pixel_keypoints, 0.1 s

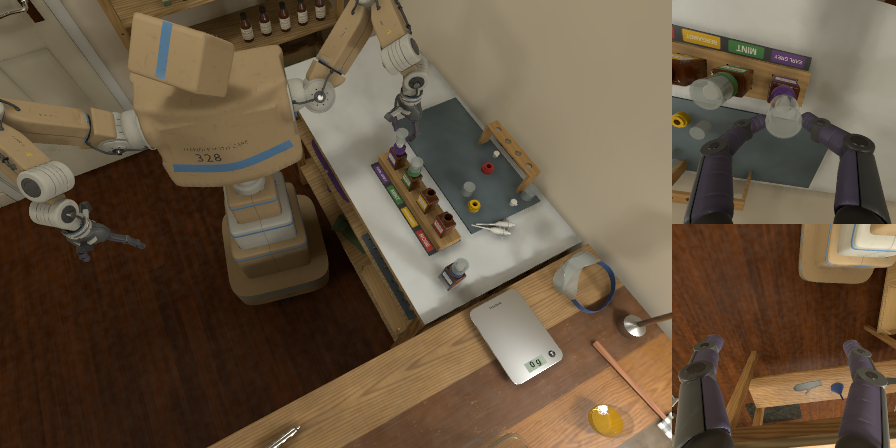R -608 75 1036, 1 43 90, 97 -23 10, 126, tips 0 -74 146, 0 74 147. L 207 -284 1178, 2 43 90, -65 -68 33, 33, tips 0 25 146, 0 -24 147. Base. Camera 1145, -1 -43 -90

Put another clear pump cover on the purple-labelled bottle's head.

R252513500 L571322500561357498569368502t500487496i500520494 B500500500
